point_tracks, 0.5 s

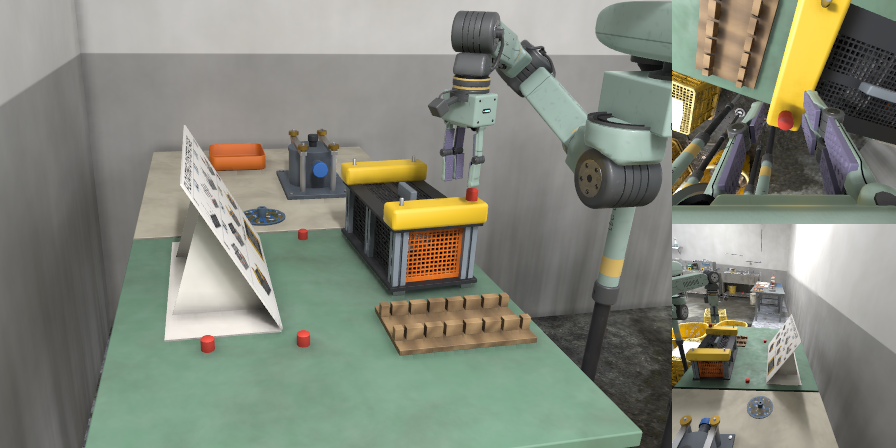R 230 -91 1154, -2 94 35, -54 -31 79, 42. Base. Camera 549, 2 -94 -35
0: (468.0, 106.2, 1.112)
1: (474.1, 176.8, 1.130)
2: (450.3, 168.4, 1.179)
base: (0.000, 0.000, 0.000)

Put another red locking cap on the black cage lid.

0: (417.2, 121.1, 1.046)
1: (425.4, 195.7, 1.065)
2: (400.0, 186.4, 1.111)
